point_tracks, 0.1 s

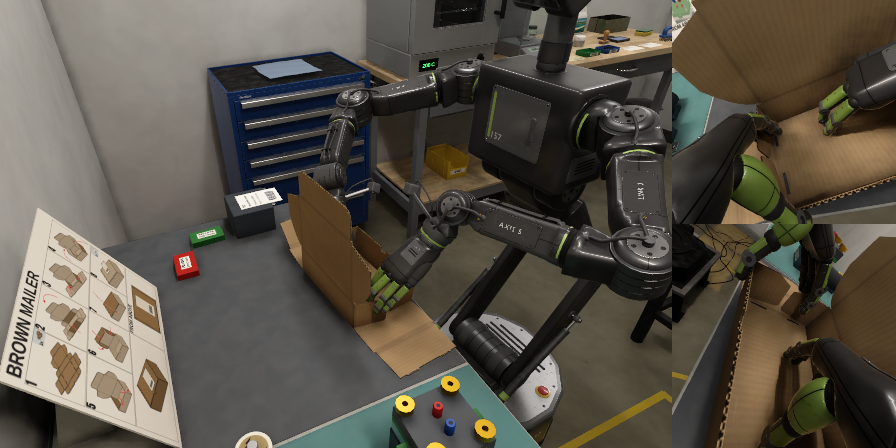R 23 112 1039, 3 86 51, 17 50 -85, 96, tips 15 -17 119, 24 106 124, 6 107 125, -10 40 66, -21 39 59. L 120 128 935, -7 64 77, 80 -42 43, 96, tips 15 7 123, 21 -107 122, 8 -112 120, -15 -115 117, -28 -109 99. Base. Camera 687, -3 -83 -56
0: (344.0, 226.8, 0.978)
1: (340.5, 256.5, 1.088)
2: (349.6, 285.6, 0.989)
3: (0.015, -0.017, 0.119)
4: (0.024, 0.106, 0.124)
5: (0.006, 0.107, 0.125)
6: (-0.010, 0.040, 0.066)
7: (-0.021, 0.039, 0.059)
10: (402.3, 250.1, 0.843)
11: (411.3, 270.8, 0.960)
12: (370.5, 297.0, 0.910)
13: (0.015, 0.007, 0.123)
14: (0.021, -0.107, 0.122)
15: (0.008, -0.112, 0.120)
16: (-0.015, -0.115, 0.117)
17: (-0.028, -0.109, 0.099)
base: (0.000, 0.000, 0.000)

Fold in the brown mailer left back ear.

0: (343.4, 232.2, 0.985)
1: (340.2, 259.1, 1.098)
2: (348.8, 289.5, 1.004)
3: (0.014, -0.015, 0.120)
4: (0.023, 0.106, 0.124)
5: (0.004, 0.098, 0.128)
6: (-0.010, 0.040, 0.067)
10: (397.5, 253.1, 0.847)
11: (408.8, 274.1, 0.960)
12: (371.2, 300.1, 0.916)
13: (0.015, -0.003, 0.125)
14: (0.021, -0.101, 0.124)
15: (0.004, -0.108, 0.122)
16: (-0.013, -0.109, 0.120)
17: (-0.028, -0.106, 0.101)
